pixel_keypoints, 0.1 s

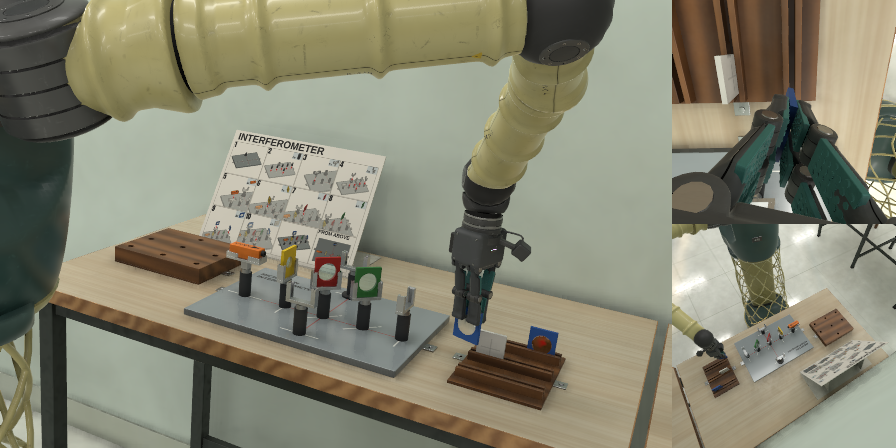R 227 147 1298, -8 96 28, -70 14 -70, 5. Base. Camera 590, 9 -96 -28

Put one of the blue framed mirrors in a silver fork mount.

R624501517620599512609601519 B500500500
